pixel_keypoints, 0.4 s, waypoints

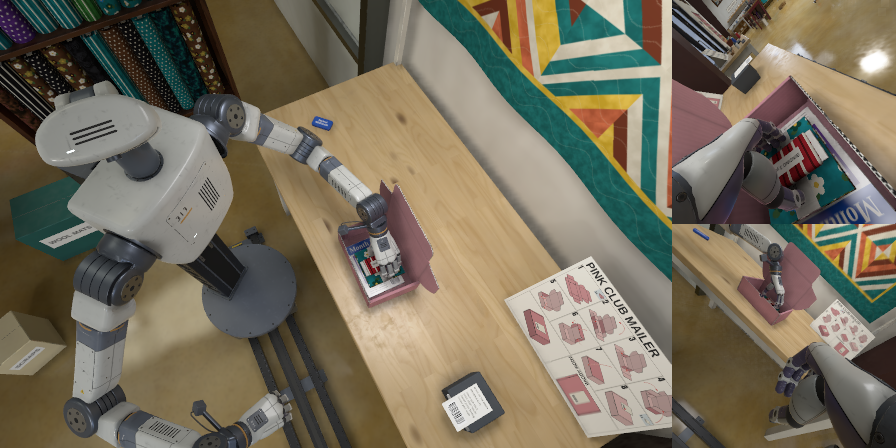R -156 459 964, 16 29 94, 76 -64 7, 16, tips 9 10 125, 20 40 114, 5 42 112, -11 44 112, -28 57 109. L 144 124 1234, 8 39 92, -37 -84 39, 76, tips 15 -1 124, 21 -93 125, 5 -90 125, -12 -91 122, -28 -90 109. Base. Camera 2021, -2 -40 -92

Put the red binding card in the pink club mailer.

R422777500434770500443759500t500500500i500500500m500500500r500500500l500500500 L544534491538536490549570493t500488501i500507501m500503500r500500500l500498500 B500500500
